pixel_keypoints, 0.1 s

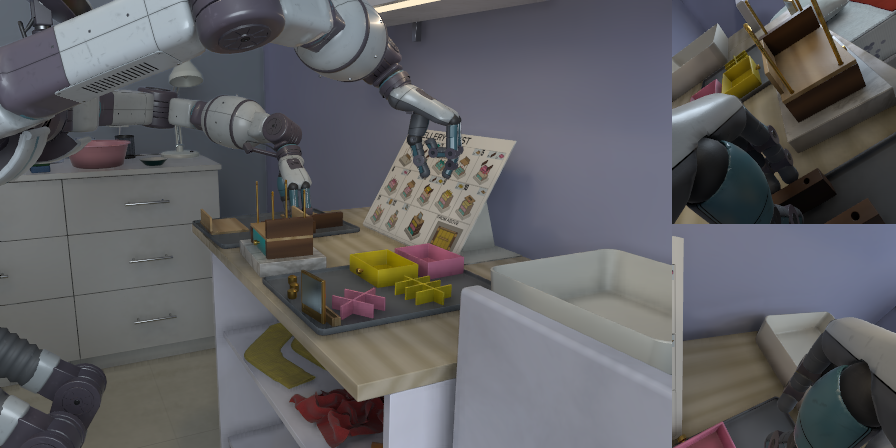R 197 -109 1184, 5 98 21, 88 6 -48, 11, tips 22 36 153, 23 80 155, 9 54 93. L -105 -5 1514, 2 98 18, -45 -15 88, 22, tips 22 -37 154, 33 -80 155, 9 -79 155. Base. Camera 388, 0 -97 -23

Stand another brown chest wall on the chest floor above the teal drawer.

R597325500t500500500i500500500m500500500 L456425500456493497460497503t500494500i500505500m500505500 B500500500
